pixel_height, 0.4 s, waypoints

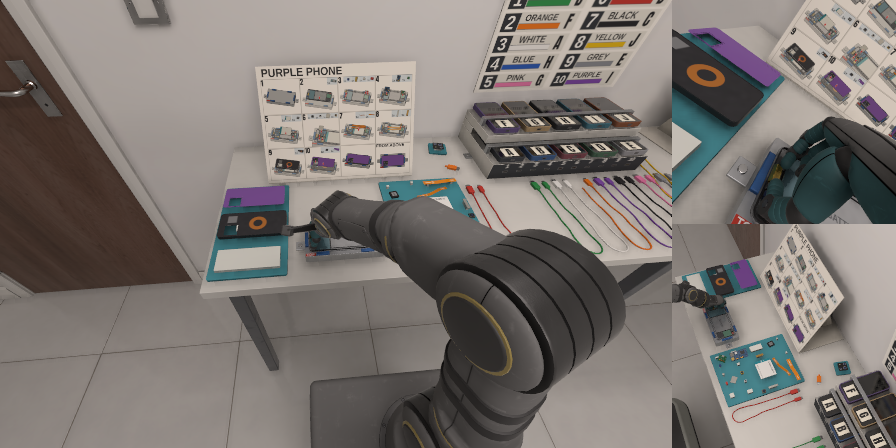R -54 532 435, -22 98 -3, -3 2 100, 7, tips 15 24 90, 15 51 91, 6 36 58. Base. Head -5 48. Camera 557, 0 74 67, 100 0 0

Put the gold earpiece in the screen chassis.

R312238023500500500507t499497500i499507500m500500502 B500500500 E499500
